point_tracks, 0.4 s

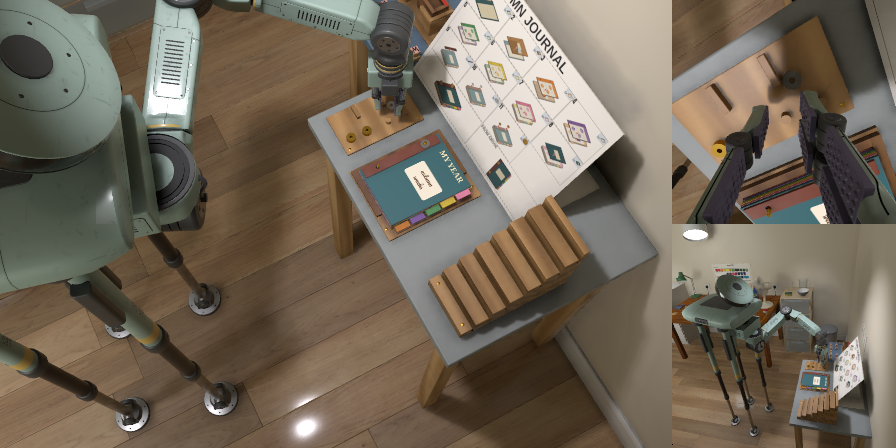R 106 -248 1558, 3 37 93, 100 2 -4, 27. Base. Camera 2198, -3 -37 -93
0: (389.2, 68.0, 1.447)
1: (375.7, 100.9, 1.559)
2: (398.6, 101.2, 1.557)
base: (0.000, 0.000, 0.000)

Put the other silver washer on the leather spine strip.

0: (391.0, 65.9, 1.455)
1: (379.0, 103.7, 1.563)
2: (399.0, 94.2, 1.570)
